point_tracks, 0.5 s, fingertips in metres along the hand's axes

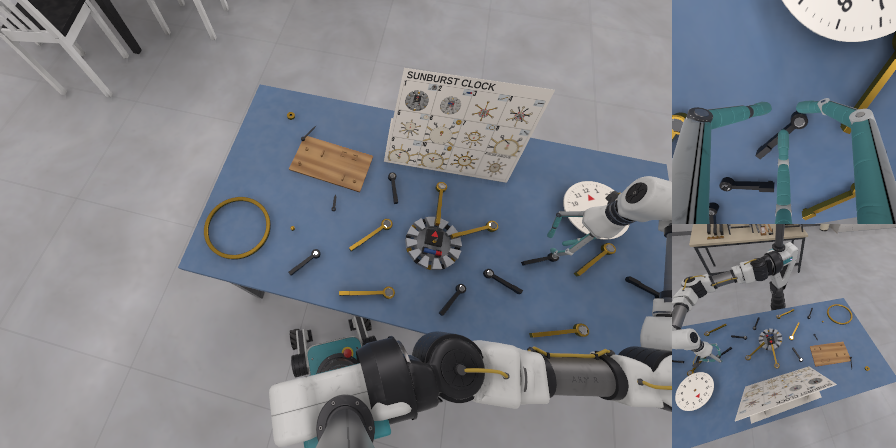R 660 56 918, -3 38 92, 45 83 -33, 38, tips 0 -25 199, 22 12 200, -22 12 200. Base. Camera 1752, -1 -36 -93
0: (588.3, 226.8, 0.807)
1: (549.8, 233.5, 0.928)
2: (563.1, 250.0, 0.909)
3 thumb: (0.000, -0.025, 0.199)
4 index: (0.022, 0.012, 0.200)
5 middle: (-0.022, 0.012, 0.200)
base: (0.000, 0.000, 0.000)

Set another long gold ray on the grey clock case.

0: (641.7, 239.3, 0.794)
1: (596.2, 244.1, 0.915)
2: (612.1, 260.2, 0.897)
5 middle: (-0.023, 0.012, 0.200)
